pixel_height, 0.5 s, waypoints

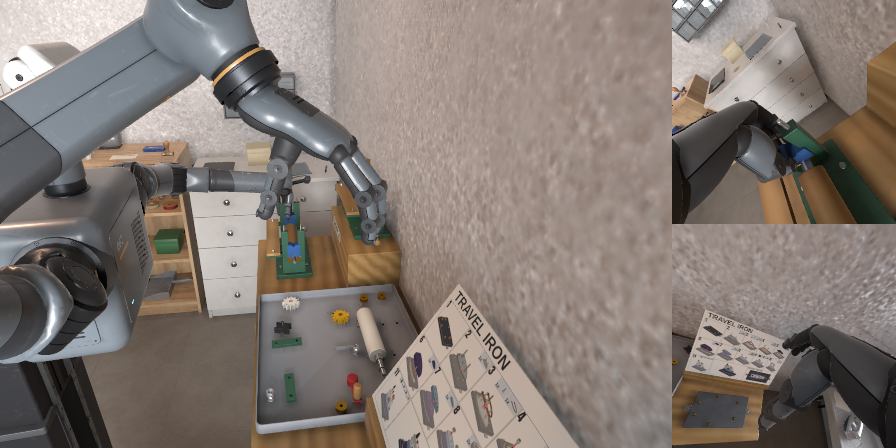R -18 186 405, 0 100 0, 98 0 -21, 96, tips 17 -13 122, 29 106 123, 6 107 125, -18 107 121. L -175 650 1417, 2 100 -9, 15 -9 -98, 23, tips 17 -26 124, 25 -66 125, 6 -66 125, -14 -60 121. Base. Camera 775, 0 44 90, 100 -1 0

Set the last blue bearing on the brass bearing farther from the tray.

R317212589t500500500r500500500 L287213124499500500511t500506500i500496500m500494500r500495500 B500500500
